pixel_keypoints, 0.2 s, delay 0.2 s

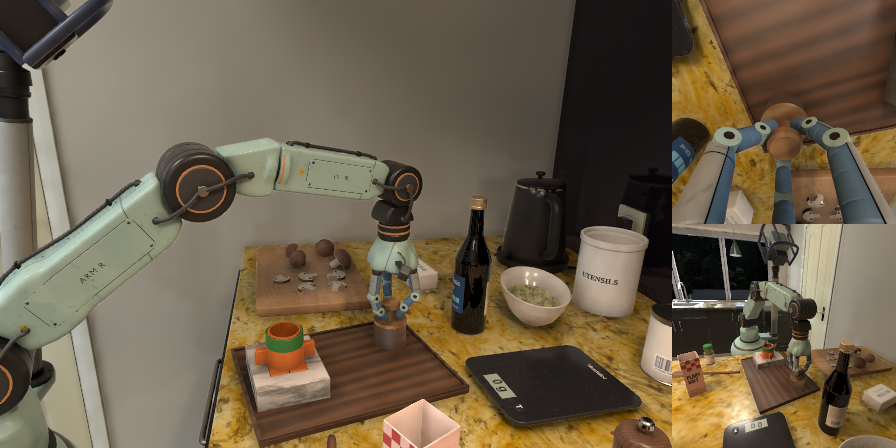R 107 165 945, 0 95 31, -92 -12 38, 18, tips 0 -17 147, 15 8 149, -16 8 149. Base. Camera 1493, 0 -95 -30

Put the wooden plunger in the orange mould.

R555531497559620500548617494t500509496i482494492m518494492
